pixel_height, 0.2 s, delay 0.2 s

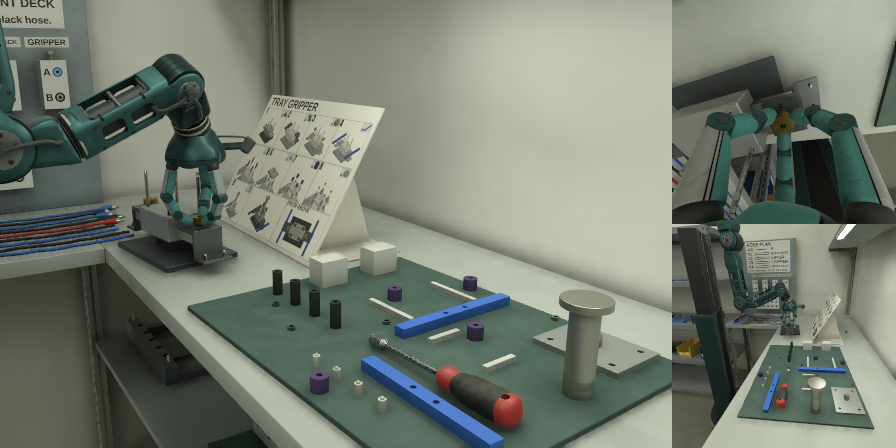R -232 276 1078, 0 100 0, -10 0 -100, 19, tips 0 -19 149, 15 9 149, -15 8 148. Base. Camera 361, 0 26 97, 100 0 0

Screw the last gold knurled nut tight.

R198217086501558499485t500525485i472481477m528482477 B500500500
